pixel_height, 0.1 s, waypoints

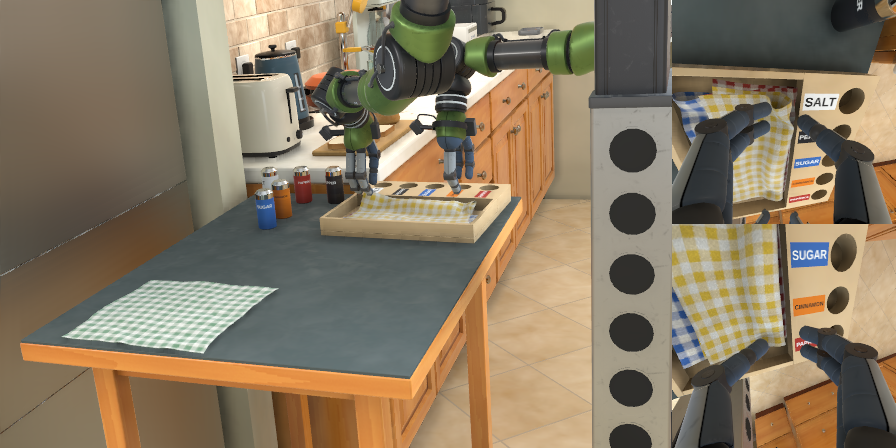R 204 443 1685, 12 95 28, 39 -31 87, 34, tips 0 -26 146, 12 25 146, -12 25 147. L 26 456 1764, 8 98 17, 43 -18 88, 29, tips 0 24 145, 12 -22 147, -12 -23 147. Base. Camera 525, -3 29 96, 100 9 0

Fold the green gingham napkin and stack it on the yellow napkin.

R459178082500500500501t500500499i500500500m500500500 L366189054515499493501t500501500i500500499m500500500 B500500500
